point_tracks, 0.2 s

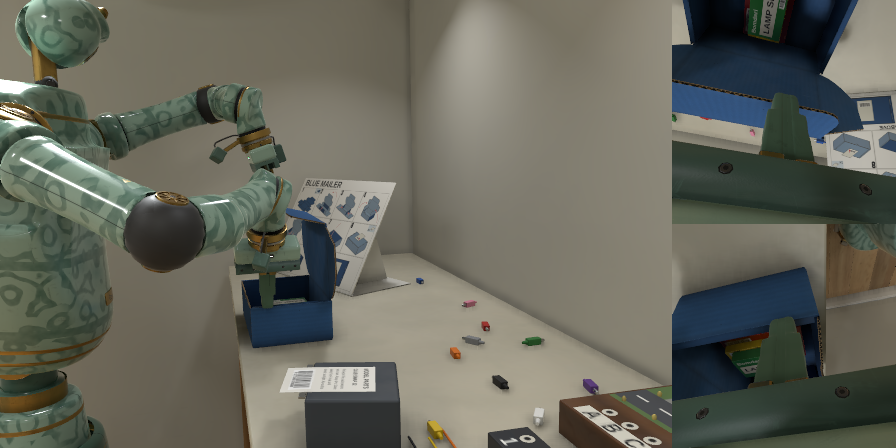R -125 138 1060, -5 88 46, -97 7 -22, 0. L -119 -42 1197, 31 93 20, -23 -13 96, 0. Base. Camera 1165, -3 -99 -14
0: (265.8, 241.6, 1.004)
1: (271.8, 298.4, 1.062)
2: (260.8, 299.5, 1.058)
10: (257.0, 146.7, 1.173)
11: (276.3, 201.9, 1.207)
12: (277.6, 202.8, 1.187)
base: (0.000, 0.000, 0.000)

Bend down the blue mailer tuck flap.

0: (266.2, 245.9, 1.006)
1: (271.9, 302.8, 1.063)
2: (260.8, 303.8, 1.058)
10: (256.1, 159.2, 1.176)
11: (275.4, 214.0, 1.209)
12: (276.8, 215.1, 1.190)
